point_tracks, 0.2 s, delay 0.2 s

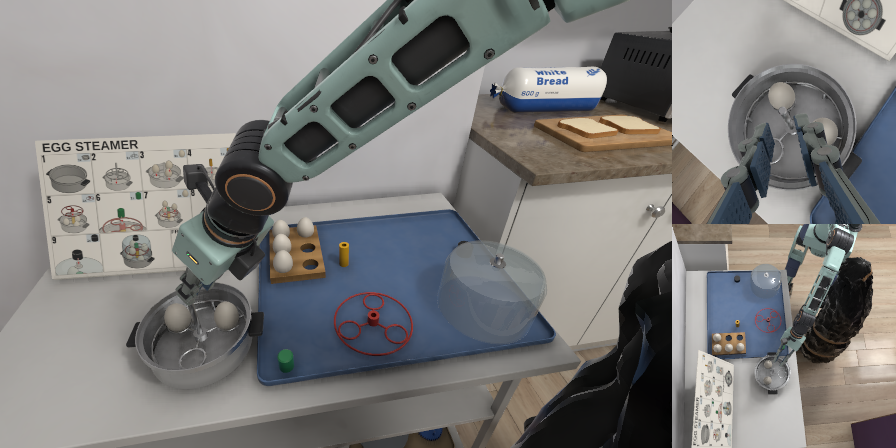R -206 92 523, -49 51 71, 51 -49 71, 24. Base. Camera 544, 0 -82 -57
0: (217.0, 247.3, 0.438)
1: (185.2, 293.9, 0.507)
2: (208.6, 275.7, 0.539)
base: (0.000, 0.000, 0.000)

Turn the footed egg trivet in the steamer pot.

0: (210.4, 261.0, 0.465)
1: (181.0, 303.6, 0.534)
2: (203.5, 285.6, 0.566)
